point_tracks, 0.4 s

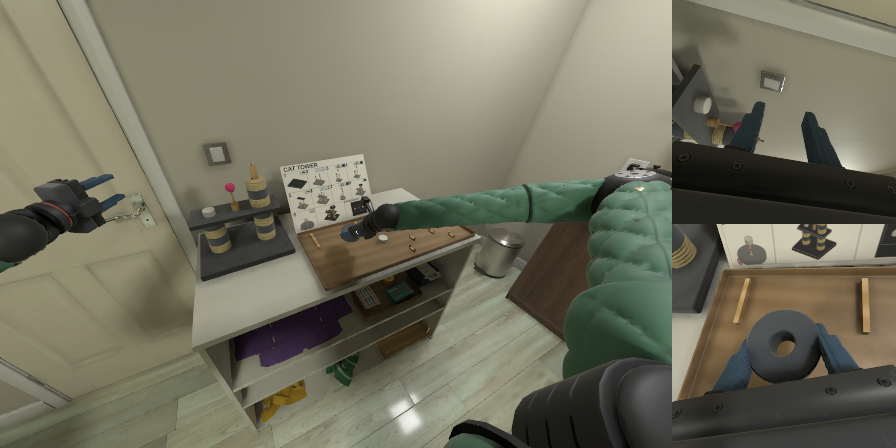R 56 30 872, -51 24 83, 74 -38 56, 66. L -569 -91 568, 6 -57 82, 0 -82 -57, 44. Base. Head -22 34. Camera 1470, 0 -82 -57
0: (368.8, 223.5, 0.772)
1: (341.4, 235.3, 0.848)
2: (356.9, 226.5, 0.896)
10: (60.3, 211.7, 0.469)
11: (103.6, 175.1, 0.550)
12: (117.7, 198.0, 0.586)
base: (0.000, 0.000, 0.000)
head: (-0.388, 0.595)

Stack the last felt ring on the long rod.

0: (351.8, 201.2, 0.737)
1: (325.8, 215.3, 0.815)
2: (340.9, 208.1, 0.857)
10: (60.6, 212.1, 0.471)
11: (103.7, 175.5, 0.551)
12: (117.8, 198.4, 0.587)
head: (-0.386, 0.595)
